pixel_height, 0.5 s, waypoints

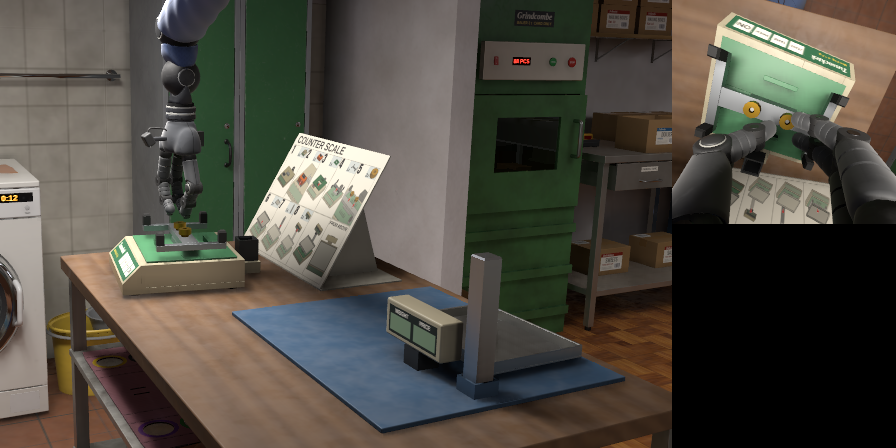R -308 348 1744, -1 100 0, -60 -1 80, 20, tips 0 -22 176, 15 19 177, -15 22 178. Base. Camera 493, 1 21 98, 100 -3 0

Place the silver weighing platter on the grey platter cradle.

R211196175500481500589t500453500i500548501m500546499 B500500500
